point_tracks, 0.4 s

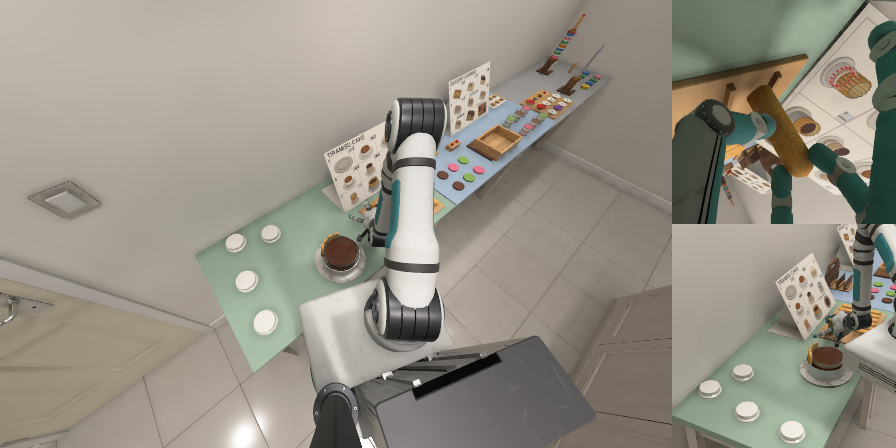R 162 -58 1000, 4 -41 91, 3 -91 -41, 38, tips 0 -24 145, 94 -30 143, 18 21 146, -19 22 145, -93 -30 143. Base. Camera 888, 0 -54 -84
0: (374.5, 220.7, 0.891)
1: (370.7, 216.0, 1.012)
2: (371.9, 203.8, 0.989)
3: (0.000, -0.024, 0.145)
4: (0.094, -0.030, 0.143)
5: (0.018, 0.021, 0.146)
6: (-0.019, 0.022, 0.145)
7: (-0.093, -0.030, 0.143)
base: (0.000, 0.000, 0.000)

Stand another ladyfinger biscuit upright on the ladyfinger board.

0: (374.6, 221.4, 0.898)
1: (370.5, 216.1, 1.018)
2: (371.8, 204.9, 0.996)
4: (0.093, -0.031, 0.143)
5: (0.015, 0.021, 0.145)
6: (-0.015, 0.021, 0.145)
7: (-0.093, -0.031, 0.143)
